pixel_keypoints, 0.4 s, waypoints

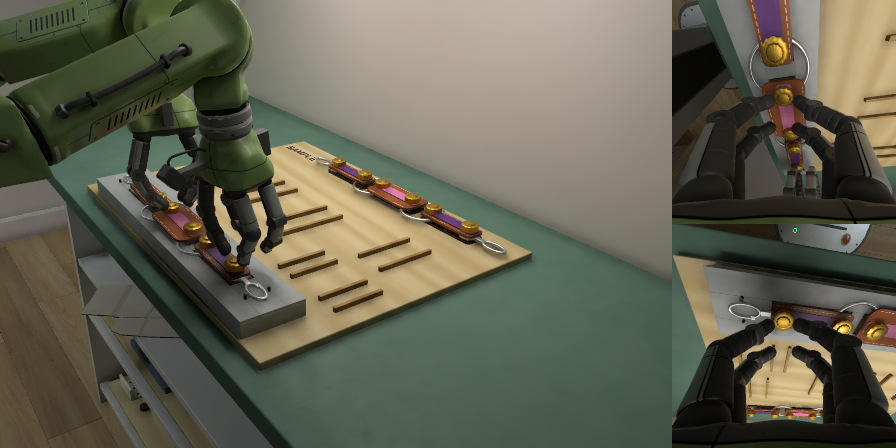R -112 24 793, 6 86 51, -71 -32 63, 19, tips 18 -18 147, 18 18 147, -18 17 146, -18 -18 146. L -232 -39 916, 7 96 26, 90 -17 39, 19, tips 18 17 146, 18 -17 146, -18 -17 147, -18 18 146. Base. Camera 442, 2 -90 -43

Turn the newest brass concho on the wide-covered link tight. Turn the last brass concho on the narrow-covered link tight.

R393396501415524526379528484i500500500m500500500r500500500 L319334492349446523338463498t500500500i500500500m500501500r500499500 B500500500
